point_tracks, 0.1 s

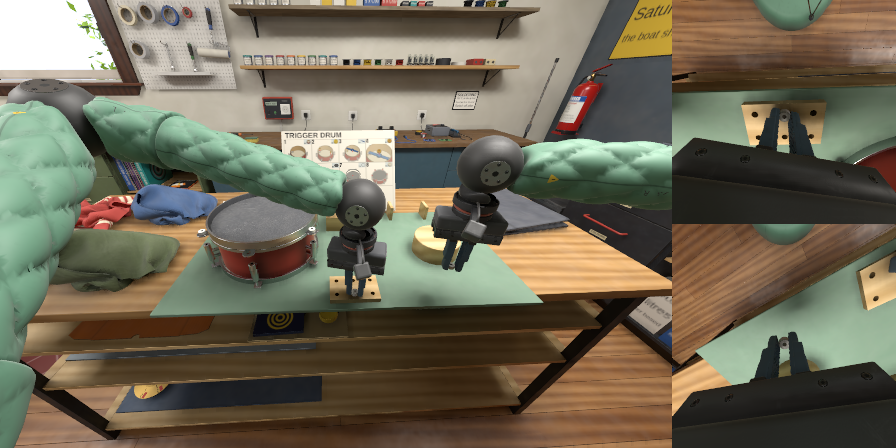R 242 82 471, 0 84 54, -97 -12 19, 14. L 42 143 500, 1 85 53, -97 -11 19, 14. Base. Head 1 32. Camera 423, 0 -84 -54
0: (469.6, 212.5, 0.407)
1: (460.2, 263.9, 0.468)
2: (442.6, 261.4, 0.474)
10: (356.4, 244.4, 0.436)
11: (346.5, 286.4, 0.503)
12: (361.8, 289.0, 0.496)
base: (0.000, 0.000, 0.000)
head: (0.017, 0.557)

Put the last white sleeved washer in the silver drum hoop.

0: (469.7, 212.5, 0.407)
1: (456.6, 263.4, 0.469)
2: (446.2, 261.9, 0.473)
10: (356.6, 240.7, 0.431)
11: (349.7, 284.2, 0.497)
12: (358.8, 285.7, 0.493)
head: (0.020, 0.557)
